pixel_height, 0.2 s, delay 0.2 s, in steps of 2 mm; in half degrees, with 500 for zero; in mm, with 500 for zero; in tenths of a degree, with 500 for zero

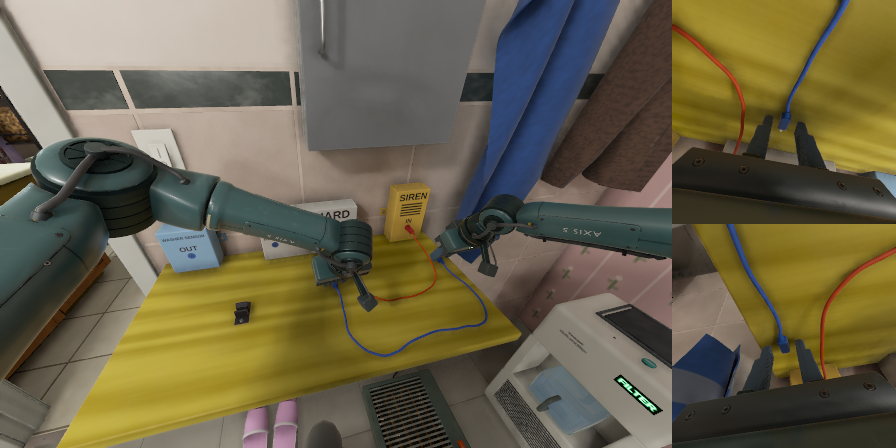R 285 397 465, -14 88 46, -96 0 -29, 32. L -3 399 377, -14 87 46, -96 0 -30, 32. Base. Camera 1241, 0 54 84, 100 0 0

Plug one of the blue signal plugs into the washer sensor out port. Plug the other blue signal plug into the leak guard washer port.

R439255419500499500500 L334280418500500500500 B500500500
